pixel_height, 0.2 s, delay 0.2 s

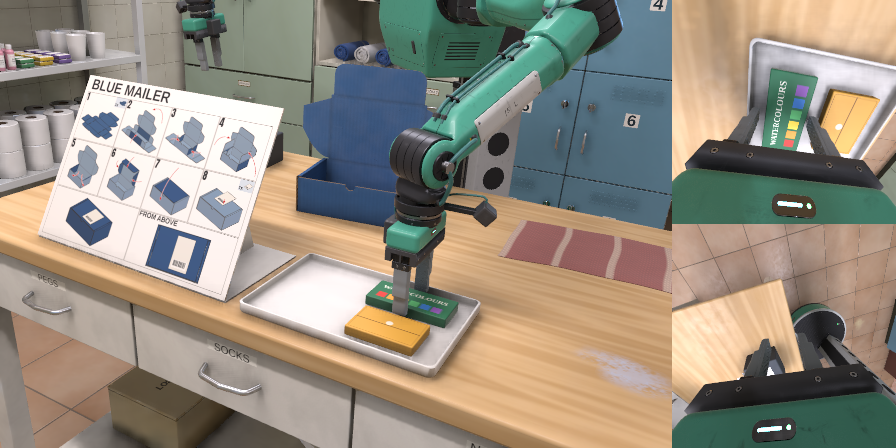R -319 258 1679, 13 99 6, 55 -12 83, 40. L 130 443 802, 1 100 1, -49 1 -87, 71. Base. Camera 468, 2 39 92, 100 -4 0

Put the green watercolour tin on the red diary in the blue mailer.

R210063211500500500500 L410297019500500500500 B500500500
